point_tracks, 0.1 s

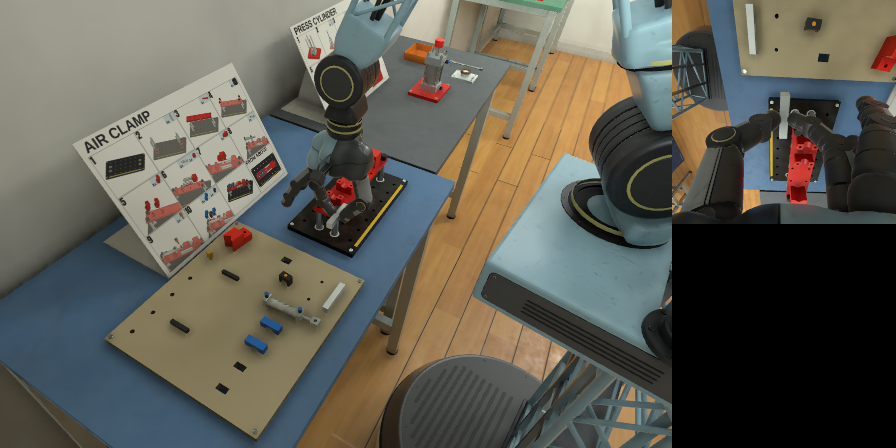R 4 -28 857, -5 73 68, -87 -37 34, 7, tips 0 -16 175, 30 101 174, 0 15 177, -30 106 172. Camera 1547, 5 -73 -68
0: (340.7, 158.0, 0.776)
1: (343.3, 211.2, 0.853)
2: (331.2, 206.2, 0.862)
3: (0.000, -0.016, 0.175)
4: (0.030, 0.101, 0.174)
5: (0.000, 0.015, 0.177)
6: (-0.030, 0.106, 0.172)

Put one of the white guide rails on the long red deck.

0: (352.7, 134.1, 0.810)
1: (352.8, 186.6, 0.888)
2: (344.3, 183.3, 0.895)
3: (0.000, -0.010, 0.173)
4: (0.030, 0.097, 0.175)
5: (0.000, 0.005, 0.174)
6: (-0.030, 0.105, 0.172)
